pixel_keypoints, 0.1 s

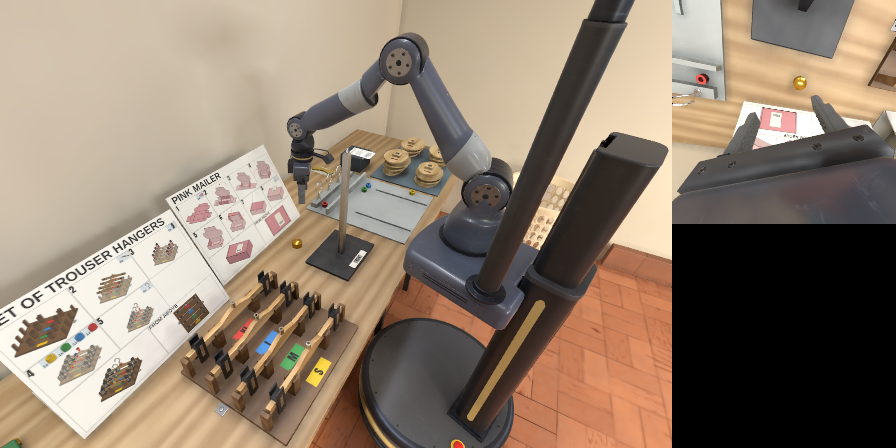R -107 -101 1094, -5 81 59, -1 59 -81, 76. Base. Camera 776, 4 -80 -60

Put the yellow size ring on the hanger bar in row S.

R482397538481437531482456542 B500500500
